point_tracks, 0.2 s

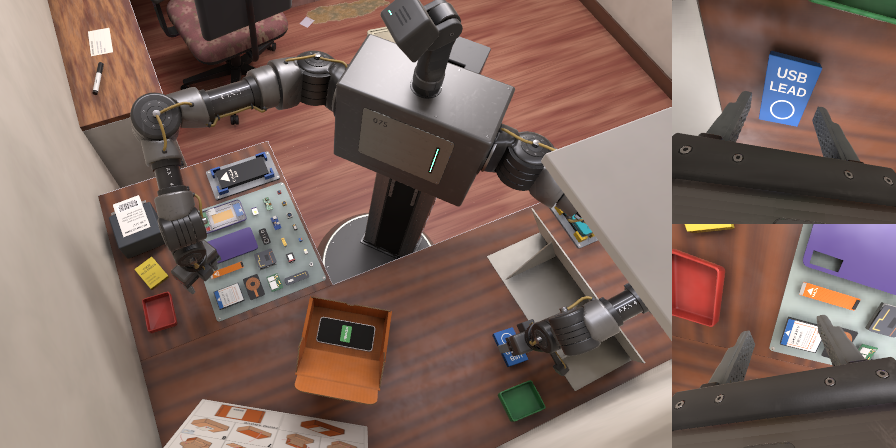R -349 140 1323, -6 44 89, 61 -69 38, 73. L 472 313 1325, -8 34 94, -95 27 -17, 71. Base. Camera 1352, 3 -46 -89
0: (192.6, 259.2, 1.216)
1: (188.5, 289.8, 1.305)
2: (213.9, 263.8, 1.341)
10: (535.9, 337.0, 1.213)
11: (499.8, 348.3, 1.317)
12: (530.8, 337.4, 1.333)
base: (0.000, 0.000, 0.000)

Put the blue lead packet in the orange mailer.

0: (169.5, 252.2, 1.226)
1: (166.7, 282.8, 1.316)
2: (194.2, 258.6, 1.350)
10: (535.9, 337.1, 1.213)
11: (499.8, 348.4, 1.317)
12: (530.8, 337.5, 1.333)
